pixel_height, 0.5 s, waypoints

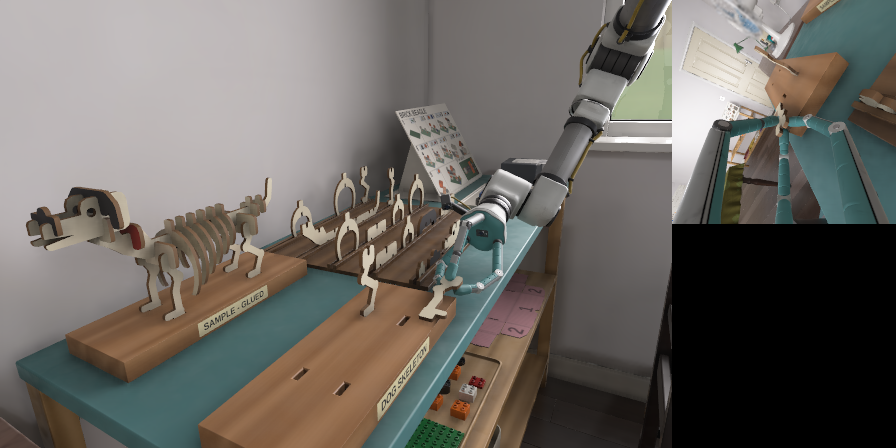R 163 295 630, -54 28 -79, 16 96 22, 12, tips 0 -15 200, 9 5 200, -10 6 200. Base. Camera 342, -1 29 96, 100 5 0

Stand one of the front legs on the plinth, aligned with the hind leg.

R451282048500500500488t500511499i500500500m500500500 B500500500
